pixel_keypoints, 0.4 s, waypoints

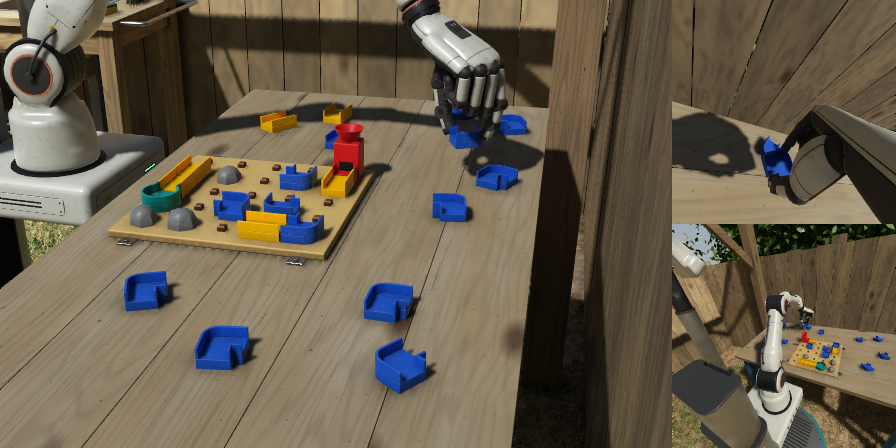R 221 -163 1434, 3 91 42, 81 23 -55, 27, tips 22 32 176, 21 100 178, 9 62 96, -14 57 86, -30 58 77. Base. Camera 545, -1 -91 -42

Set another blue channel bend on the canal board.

R579258448570365449585372451t501511498i501488498m500501495r499501495l500501496 B500500500
